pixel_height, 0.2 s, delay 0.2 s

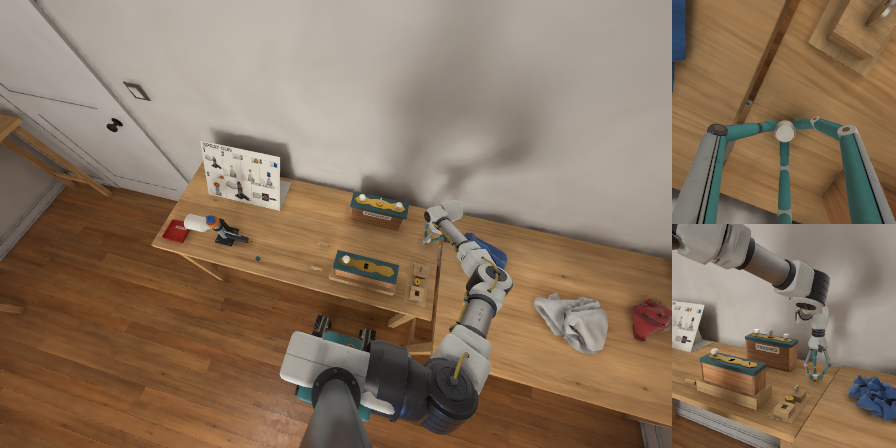R 456 1221 521, 0 100 0, -95 0 30, 27, tips 0 -18 198, 18 11 199, -16 10 199. Base. Camera 1246, 0 90 45, 100 0 0

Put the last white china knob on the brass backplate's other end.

R423240088500440500485t500520493i475485489m526485489
